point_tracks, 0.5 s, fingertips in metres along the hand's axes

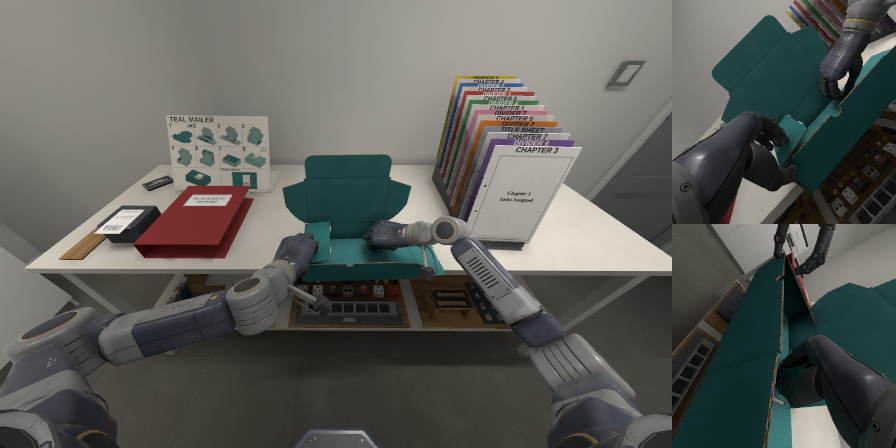R 124 73 698, -13 36 93, -96 -27 -3, 1, tips 10 40 122, 20 56 123, 4 57 124, -13 56 121, -27 58 109. L -69 93 578, 6 32 94, -29 91 -29, 38, tips 15 -22 124, 21 -74 125, 4 -77 125, -12 -77 122, -28 -79 109. Base. Head 0 41. Camera 1330, 0 -75 -66
0: (388.5, 234.7, 0.587)
1: (378.2, 247.5, 0.699)
2: (371.6, 245.6, 0.698)
3 thumb: (0.010, 0.040, 0.122)
4 index: (0.020, 0.056, 0.123)
5 middle: (0.004, 0.057, 0.124)
6 ring: (-0.013, 0.056, 0.121)
7 little: (-0.027, 0.058, 0.109)
10: (298.3, 249.3, 0.465)
11: (304.4, 270.1, 0.570)
12: (311.8, 248.7, 0.587)
13 thumb: (0.015, -0.022, 0.124)
14 index: (0.021, -0.074, 0.125)
15 middle: (0.004, -0.077, 0.125)
16 ring: (-0.012, -0.077, 0.122)
17 little: (-0.028, -0.079, 0.109)
base: (0.000, 0.000, 0.000)
head: (0.004, 0.718)

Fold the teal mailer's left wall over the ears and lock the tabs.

0: (385.8, 239.2, 0.599)
1: (376.1, 251.8, 0.709)
2: (370.1, 250.2, 0.709)
3 thumb: (0.017, 0.050, 0.119)
4 index: (0.021, 0.053, 0.123)
5 middle: (0.004, 0.056, 0.123)
6 ring: (-0.012, 0.055, 0.120)
7 little: (-0.027, 0.057, 0.108)
10: (290.8, 253.2, 0.463)
11: (303.8, 271.5, 0.571)
12: (312.3, 246.0, 0.583)
13 thumb: (0.015, -0.014, 0.123)
14 index: (0.021, -0.078, 0.125)
15 middle: (0.003, -0.077, 0.125)
16 ring: (-0.012, -0.078, 0.122)
